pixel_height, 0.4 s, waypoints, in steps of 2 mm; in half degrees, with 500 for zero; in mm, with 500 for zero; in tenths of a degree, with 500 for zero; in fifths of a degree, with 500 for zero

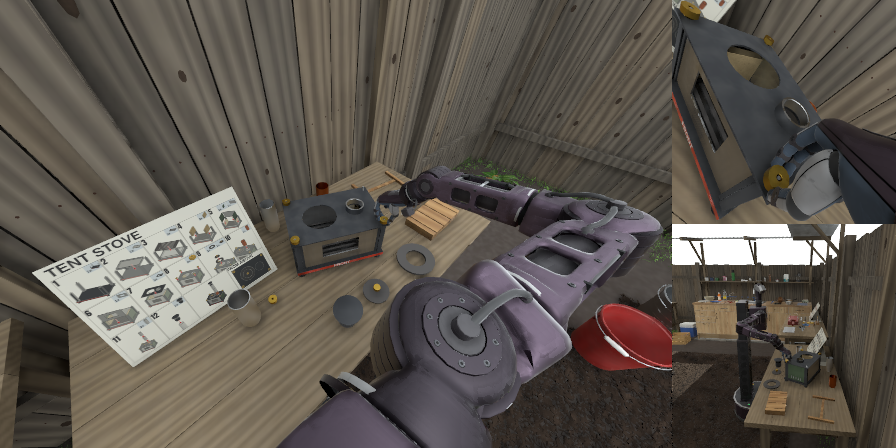R 144 475 478, 0 100 0, -70 0 72, 16, tips 9 25 104, 20 53 105, 5 54 104, -9 36 47, -18 35 43. Base. Head -52 46. Camera 1374, 0 72 69, 100 0 0

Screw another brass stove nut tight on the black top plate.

R383218450500501500512t500492500i498508500m500508500r500500500l500500500 B500500500
